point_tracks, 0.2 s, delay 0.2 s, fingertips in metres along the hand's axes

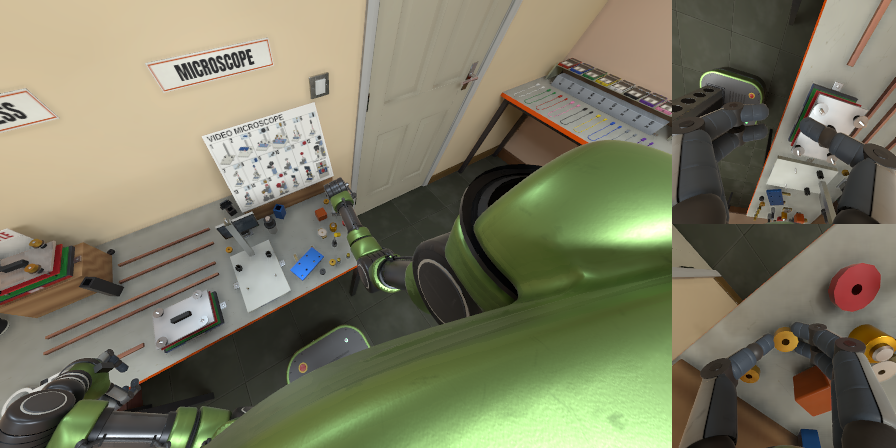R 2 -68 1050, -1 52 85, -3 85 -52, 17, tips 0 -18 145, 12 16 146, -12 18 146. L -526 390 571, 0 52 85, -66 -64 39, 30, tips 0 24 130, 12 -23 131, -12 -23 131. Base. Camera 879, 0 -52 -85
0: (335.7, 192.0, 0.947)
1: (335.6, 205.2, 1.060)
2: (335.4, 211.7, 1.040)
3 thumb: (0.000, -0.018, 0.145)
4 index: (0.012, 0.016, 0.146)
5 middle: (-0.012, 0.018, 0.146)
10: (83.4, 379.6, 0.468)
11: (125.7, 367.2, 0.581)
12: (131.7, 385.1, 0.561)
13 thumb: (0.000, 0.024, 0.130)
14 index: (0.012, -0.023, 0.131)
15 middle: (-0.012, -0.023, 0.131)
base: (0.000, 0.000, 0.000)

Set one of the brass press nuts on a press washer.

0: (335.8, 190.4, 0.938)
1: (335.6, 205.1, 1.046)
2: (335.5, 209.1, 1.035)
3 thumb: (0.000, -0.006, 0.140)
4 index: (0.012, 0.006, 0.143)
5 middle: (-0.012, 0.008, 0.142)
10: (83.4, 379.6, 0.469)
11: (125.7, 367.1, 0.581)
12: (131.6, 385.2, 0.561)
